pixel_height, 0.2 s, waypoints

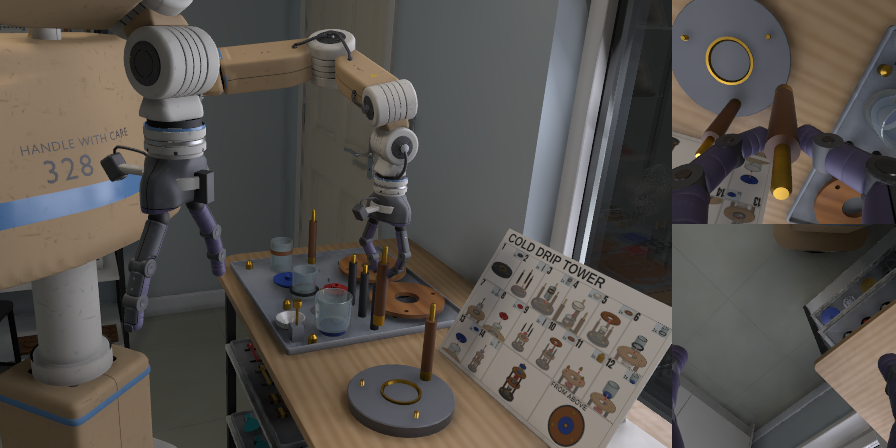R -153 290 609, 0 100 0, 39 0 92, 126, tips 0 -74 146, 0 74 147. L 109 451 1068, -1 100 0, -73 -1 69, 14, tips 0 15 145, 0 -16 146. Base. Camera 687, 2 33 95, 100 -5 0

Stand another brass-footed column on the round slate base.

R178287397500500500500 L382267237500500500486t500476487i500536478 B535466499
